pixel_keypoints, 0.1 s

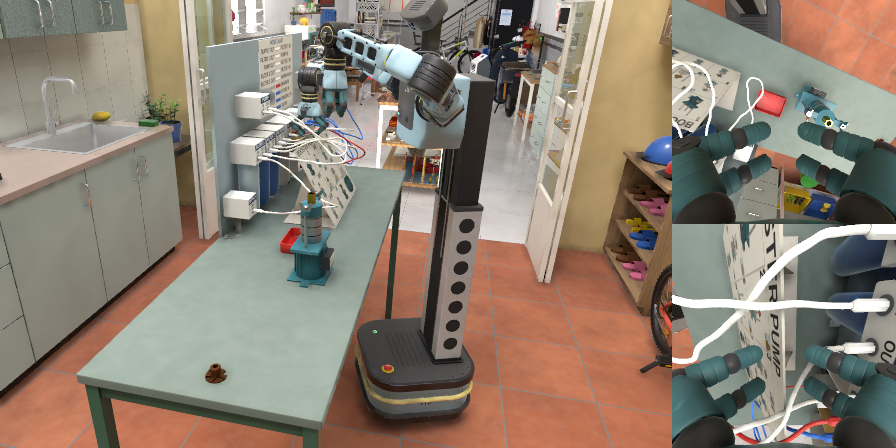R -99 -319 1880, -3 92 40, -98 -12 18, 36, tips 19 -26 111, 19 26 110, -19 27 111, -19 -26 111. L -7 -297 1426, -3 92 40, 14 40 -91, 22, tips 19 19 109, 19 -19 109, -19 -20 109, -19 20 109. Base. Camera 722, 3 -92 -40

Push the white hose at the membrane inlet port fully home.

R473303491479354492466352491t500502498i500496499m500492498r500503498 L498276500498344497495338503t500500500i500499500m500500500r500501501
